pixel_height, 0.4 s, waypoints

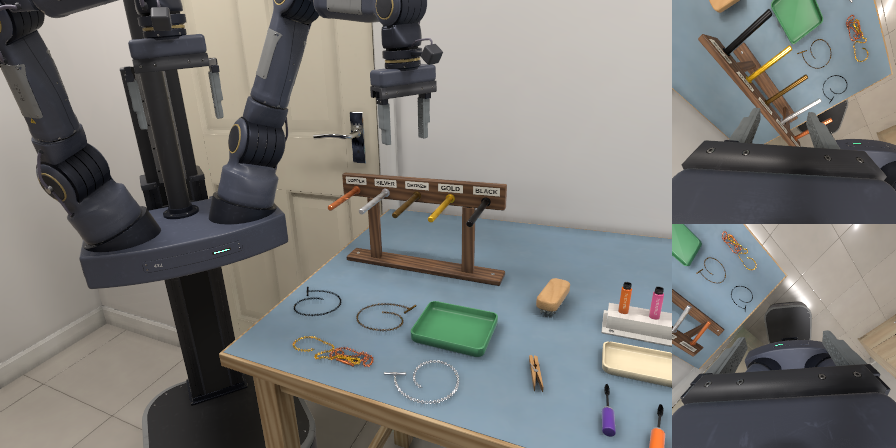R -263 115 809, 0 100 0, -93 0 -38, 110. L 113 199 915, 0 100 0, -93 0 -37, 67. Camera 512, -3 37 93, 100 8 0

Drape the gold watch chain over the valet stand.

R180115397500500500500 L373198221499503500454
